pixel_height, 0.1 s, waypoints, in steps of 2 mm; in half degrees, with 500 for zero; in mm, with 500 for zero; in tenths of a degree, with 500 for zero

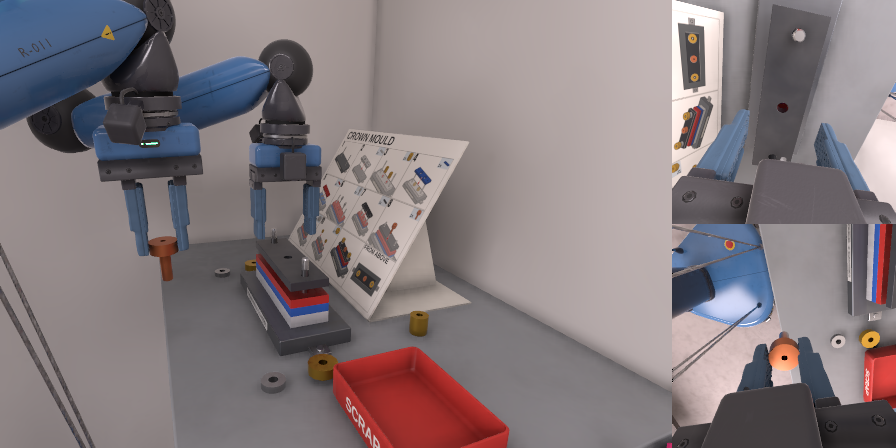R -188 139 441, 3 100 6, 92 -5 40, 29. L -72 167 604, 0 100 0, -92 0 -40, 68. Base. Camera 1159, 1 26 97, 100 -3 0

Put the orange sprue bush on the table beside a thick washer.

R240264510493499503487 L287227496500500500500 B500500500
